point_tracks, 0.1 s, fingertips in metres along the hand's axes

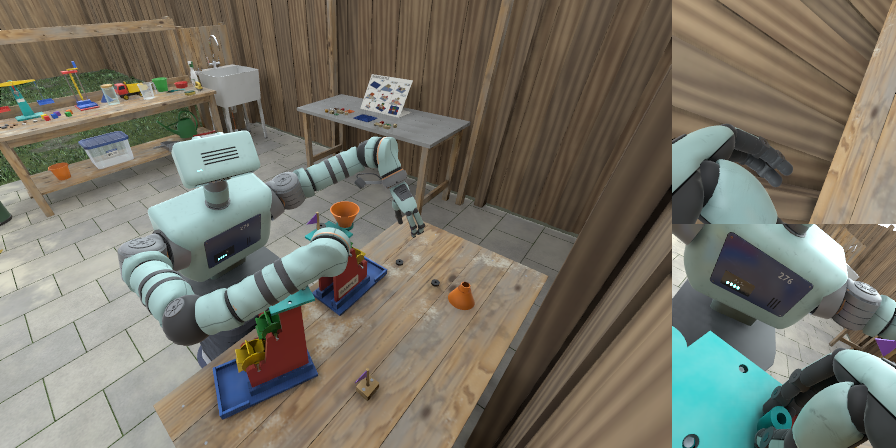R -81 139 755, -14 81 57, -33 -58 74, 10, tips 13 27 104, 21 49 106, 6 51 105. L 187 7 821, 23 74 63, -45 -49 75, 49, tips 13 -9 104, 18 -70 106, 3 -69 105. Base. Camera 867, -3 -81 -59
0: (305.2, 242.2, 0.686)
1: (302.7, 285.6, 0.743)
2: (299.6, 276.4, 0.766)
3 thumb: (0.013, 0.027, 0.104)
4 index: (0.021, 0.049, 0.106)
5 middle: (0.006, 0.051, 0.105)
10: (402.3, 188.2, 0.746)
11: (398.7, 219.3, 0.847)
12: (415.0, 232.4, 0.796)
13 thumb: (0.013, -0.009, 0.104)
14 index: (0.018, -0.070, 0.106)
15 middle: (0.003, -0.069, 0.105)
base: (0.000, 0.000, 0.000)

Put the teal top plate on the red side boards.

0: (305.8, 241.6, 0.688)
1: (302.7, 283.3, 0.749)
2: (300.7, 277.3, 0.764)
3 thumb: (0.015, 0.043, 0.099)
4 index: (0.018, 0.040, 0.102)
5 middle: (0.005, 0.043, 0.102)
10: (402.2, 188.2, 0.746)
11: (398.8, 219.3, 0.847)
12: (415.0, 232.4, 0.796)
15 middle: (0.003, -0.070, 0.105)
